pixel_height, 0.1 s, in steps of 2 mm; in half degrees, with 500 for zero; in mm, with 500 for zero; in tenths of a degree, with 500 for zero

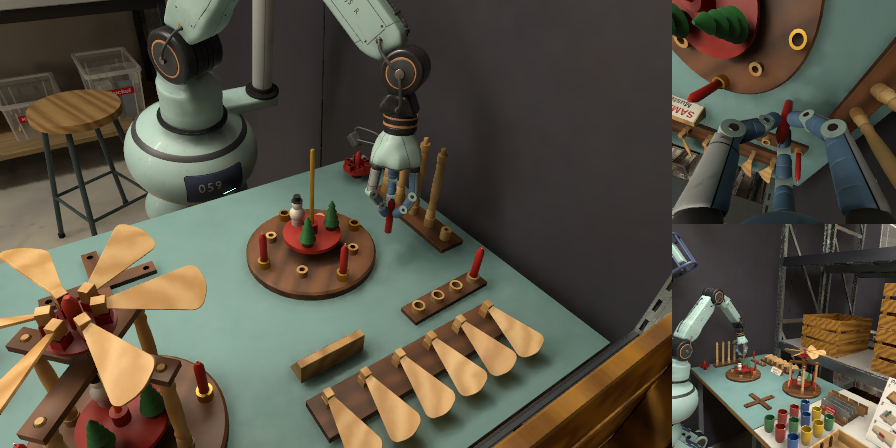R 124 521 712, 0 98 -18, 91 8 41, 9, tips 0 -12 146, 12 6 146, -11 6 147. Base. Camera 1432, 2 62 78, 100 -4 0

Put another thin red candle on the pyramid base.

R369196457502506501491t500508496i490495494m510493494 B500500500
